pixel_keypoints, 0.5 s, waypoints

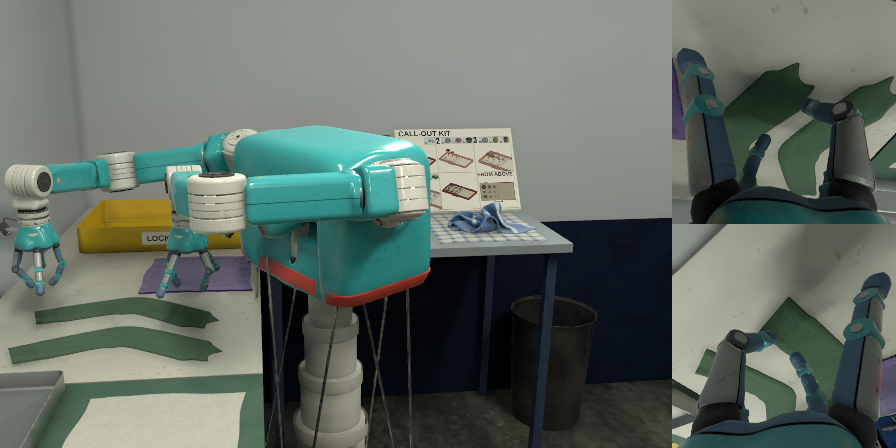R -618 120 1438, 1 97 25, 93 -10 35, 25, tips 0 -19 123, 92 0 112, 0 19 123, -92 0 112. L -301 124 1415, 0 97 26, 90 11 -43, 50, tips 0 32 123, 92 0 112, 0 -32 123, -92 0 112. Base. Camera 573, 0 -97 -26

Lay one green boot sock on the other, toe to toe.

R198527502192611501218606503t500500500i504500496m500500500r496500496 L355529510370615509347607510t500499500i504500496m500500500r496500496 B500500500
